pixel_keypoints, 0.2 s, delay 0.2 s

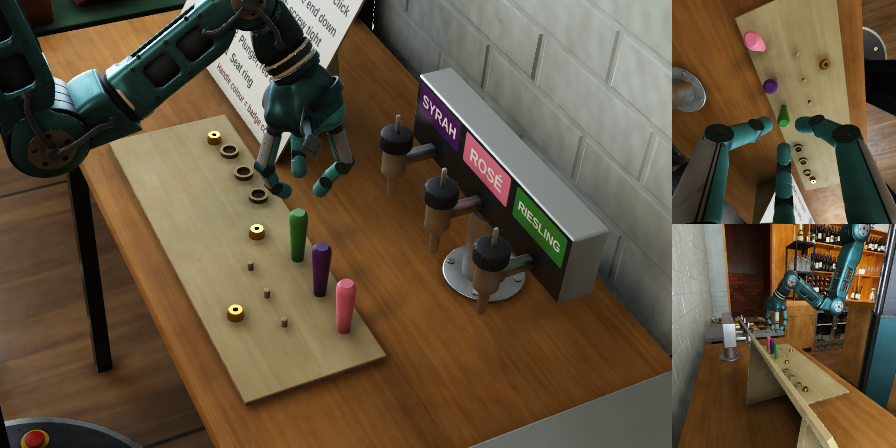R -42 -54 1344, -4 75 66, -92 -29 27, 31, tips 0 -24 153, 21 12 152, -20 12 152. Base. Camera 1010, 4 -75 -66

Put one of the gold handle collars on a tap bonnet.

R426323560447442559405432554t500500500i500500500m499501501
